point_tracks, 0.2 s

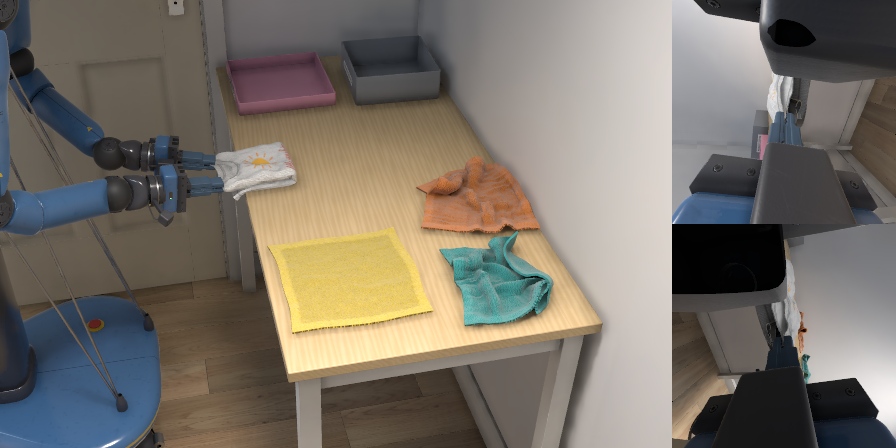R -260 -85 1917, 92 -10 37, 13 -83 -55, 2. L -286 -140 1993, 99 8 13, -14 80 59, 3. Base. Camera 1093, 0 -80 -60
0: (161.5, 188.9, 1.872)
1: (215.9, 188.3, 1.923)
2: (216.4, 179.6, 1.911)
10: (155.6, 156.8, 1.978)
11: (208.8, 165.5, 2.000)
12: (209.4, 157.1, 1.986)
base: (0.000, 0.000, 0.000)

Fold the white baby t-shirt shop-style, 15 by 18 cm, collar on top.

0: (161.7, 186.7, 1.870)
1: (216.2, 187.2, 1.921)
2: (216.8, 177.6, 1.908)
10: (155.4, 154.9, 1.975)
11: (208.7, 164.4, 1.998)
12: (209.3, 155.3, 1.983)
